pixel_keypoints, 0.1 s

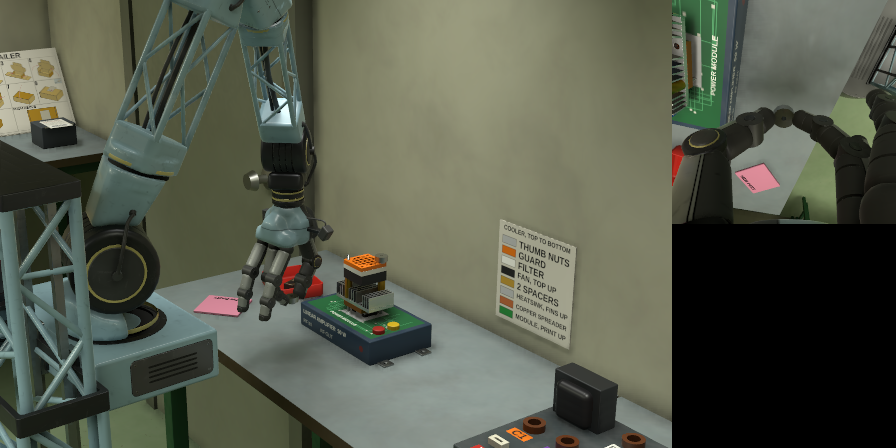R -85 128 2049, 2 95 32, -68 25 -69, 18, tips 0 -22 175, 30 97 176, 0 19 177, -30 95 176. Camera 896, 0 -95 -32

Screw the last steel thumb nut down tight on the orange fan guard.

R471471507475558504468563509t500516494i500498500m500476490
